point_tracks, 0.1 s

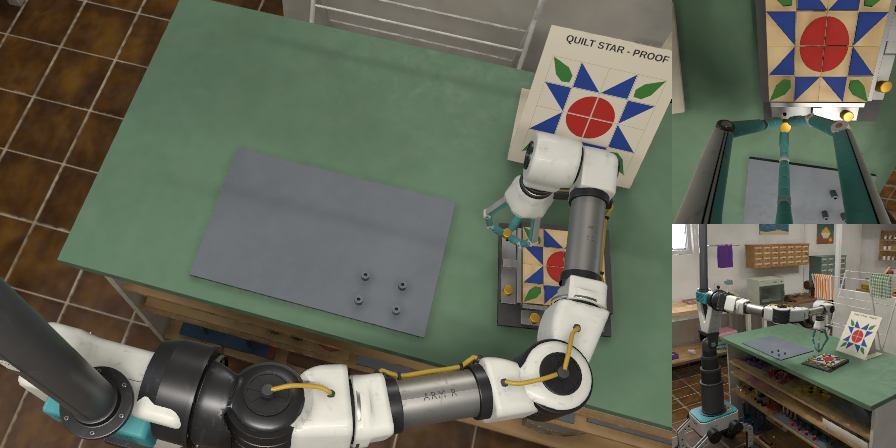R 341 15 1394, 0 41 91, -59 74 -33, 12, tips 0 -9 198, 10 7 199, -13 8 199. Base. Camera 1333, 0 -41 -91
0: (523.2, 204.5, 1.284)
1: (512.2, 224.7, 1.399)
2: (504.0, 236.7, 1.389)
3: (0.000, -0.009, 0.198)
4: (0.010, 0.007, 0.199)
5: (-0.013, 0.008, 0.199)
base: (0.000, 0.000, 0.000)

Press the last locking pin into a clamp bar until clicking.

0: (524.4, 205.8, 1.288)
1: (514.7, 223.7, 1.405)
2: (503.8, 239.9, 1.391)
3: (0.000, 0.010, 0.191)
4: (-0.020, -0.008, 0.184)
5: (0.019, -0.010, 0.183)
